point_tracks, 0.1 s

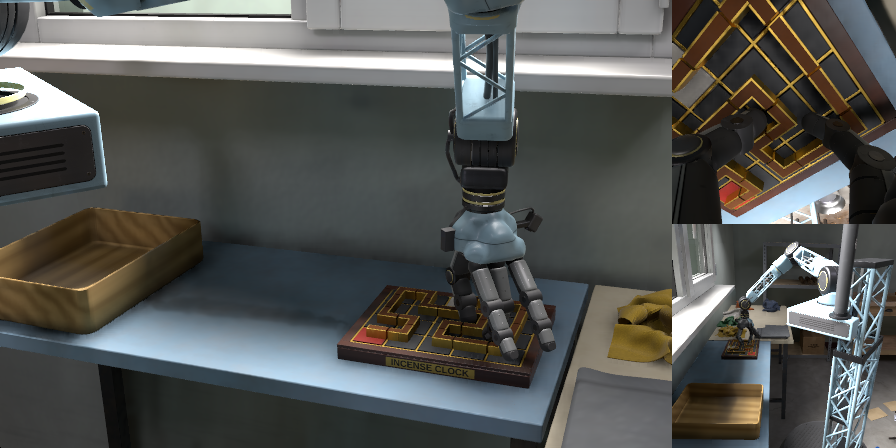R 211 141 1323, 2 94 34, 41 30 -86, 34, tips 0 -29 176, 30 124 158, 0 28 178, -30 123 158. Camera 624, -3 -94 -33
0: (480.9, 242.4, 1.282)
1: (468.3, 311.0, 1.346)
2: (488.2, 325.5, 1.300)
3: (0.000, -0.029, 0.176)
4: (0.030, 0.124, 0.158)
5: (0.000, 0.028, 0.178)
6: (-0.030, 0.123, 0.158)

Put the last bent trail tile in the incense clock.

0: (481.0, 242.0, 1.282)
1: (468.4, 310.7, 1.346)
2: (488.2, 325.1, 1.299)
4: (0.030, 0.124, 0.157)
5: (0.000, 0.028, 0.179)
6: (-0.030, 0.124, 0.157)
